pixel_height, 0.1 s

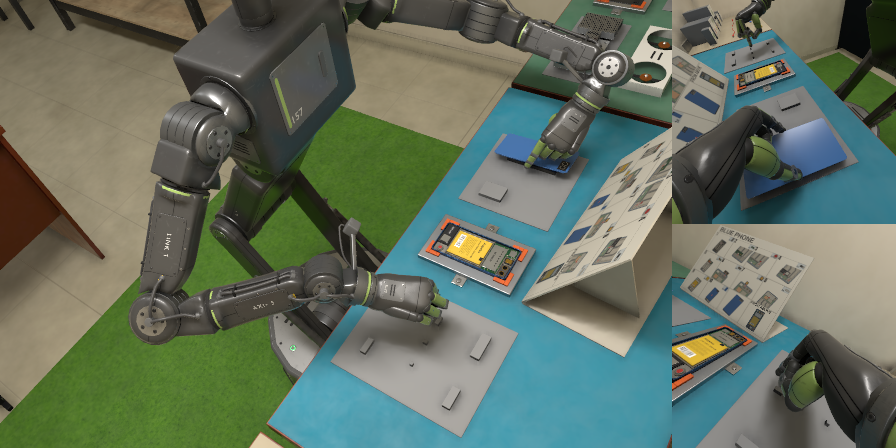R 9 948 560, 46 87 18, 85 -38 -36, 0, tips 21 44 80, 17 47 124, 6 44 74, -10 40 66, -22 39 60. L 264 974 922, -33 91 25, 57 -2 82, 43, tips 15 -7 127, 16 -85 128, 6 -45 63, -10 -43 56, -22 -42 51. Base. Camera 1010, -14 77 62, 98 18 0

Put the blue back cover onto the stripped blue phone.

R435300062t500500501i499501501m500500501r500500500l500501500 L536150036500500500486t501498500i500501500m500500500r500500500l500500500 B500500500
